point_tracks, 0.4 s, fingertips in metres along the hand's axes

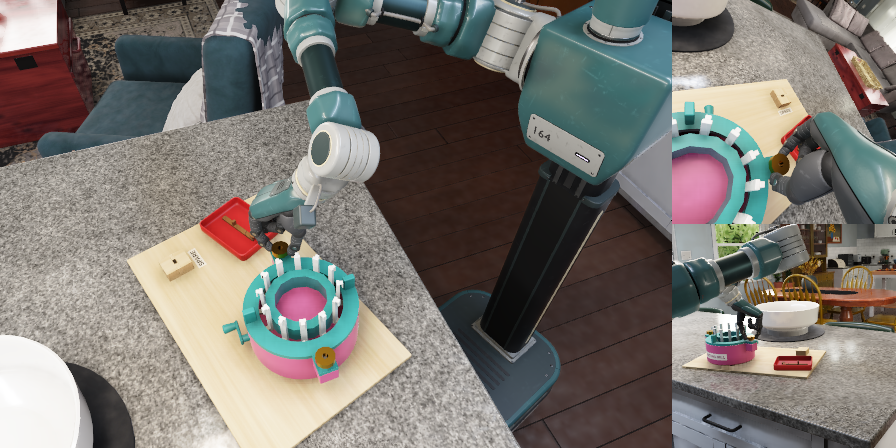R -88 36 787, 3 71 71, -95 -19 23, 10, tips 14 29 124, 16 65 125, 7 43 66, -10 41 58, -21 39 53. Base. Camera 721, -1 -66 -75
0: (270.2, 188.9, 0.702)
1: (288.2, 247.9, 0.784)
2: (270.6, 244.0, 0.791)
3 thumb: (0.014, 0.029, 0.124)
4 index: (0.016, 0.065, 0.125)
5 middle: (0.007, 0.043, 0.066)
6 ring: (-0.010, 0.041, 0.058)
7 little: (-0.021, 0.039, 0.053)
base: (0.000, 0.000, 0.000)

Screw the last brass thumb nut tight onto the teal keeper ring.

0: (270.5, 188.9, 0.702)
1: (284.8, 248.1, 0.783)
2: (274.4, 243.7, 0.791)
3 thumb: (0.016, 0.038, 0.122)
4 index: (0.017, 0.057, 0.122)
5 middle: (0.007, 0.044, 0.063)
6 ring: (-0.010, 0.042, 0.056)
7 little: (-0.021, 0.041, 0.052)
